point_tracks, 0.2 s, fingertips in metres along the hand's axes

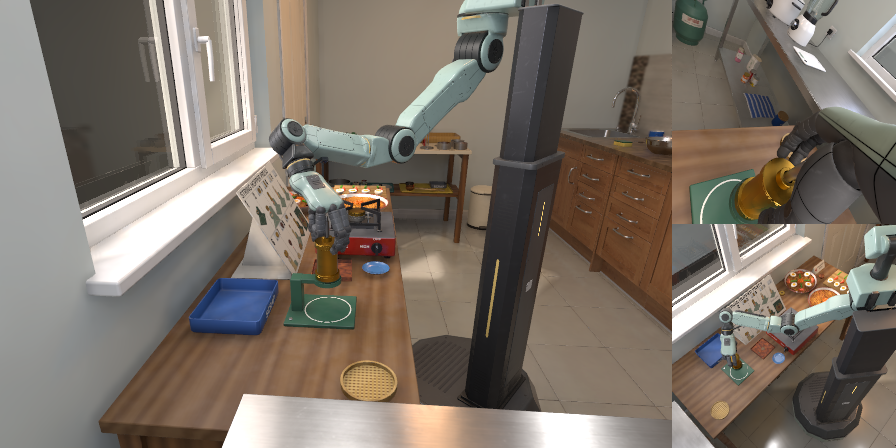R -22 39 943, 1 94 34, 61 26 -74, 67, tips 20 13 149, 31 99 150, 8 99 150, -14 48 80. Base. Camera 561, -1 -94 -35
0: (324.7, 190.4, 0.902)
1: (315.0, 234.3, 0.975)
2: (336.9, 245.1, 0.910)
3 thumb: (0.020, 0.013, 0.149)
4 index: (0.031, 0.099, 0.150)
5 middle: (0.008, 0.099, 0.150)
6 ring: (-0.014, 0.048, 0.080)
base: (0.000, 0.000, 0.000)

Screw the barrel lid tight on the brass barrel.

0: (324.8, 190.0, 0.902)
1: (313.7, 235.5, 0.965)
2: (338.4, 243.1, 0.919)
3 thumb: (0.020, 0.019, 0.149)
4 index: (0.031, 0.092, 0.150)
5 middle: (0.008, 0.093, 0.150)
